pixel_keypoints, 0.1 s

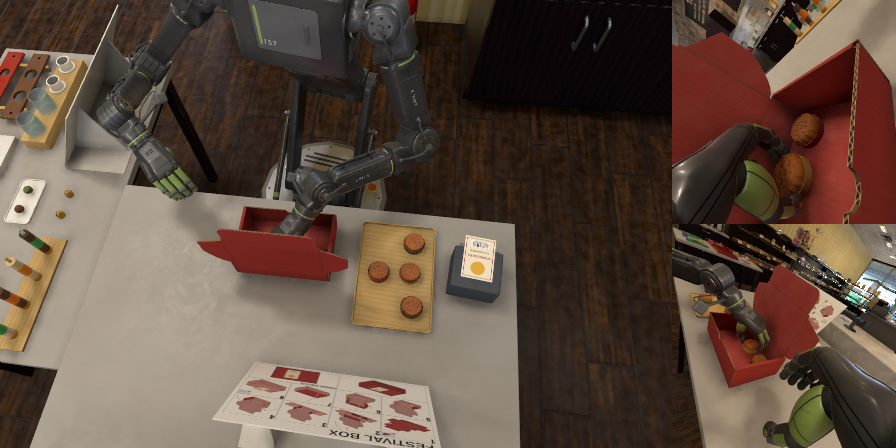R -376 -110 1241, 35 47 81, 52 63 -58, 57, tips 15 11 124, 21 83 125, 4 83 125, -12 83 121, -27 85 109. L -133 83 1297, 1 70 72, 83 -41 39, 50, tips 15 -16 125, 23 -81 125, 6 -80 125, -10 -42 56, -22 -42 51. Base. Camera 2011, -4 -43 -90

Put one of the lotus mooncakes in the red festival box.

R320392500345420502357448498t500500500i500500500m500500500r500499500 L445500506458541503440554508t500491498i500504500m500504500r500499500l501500500 B500500500
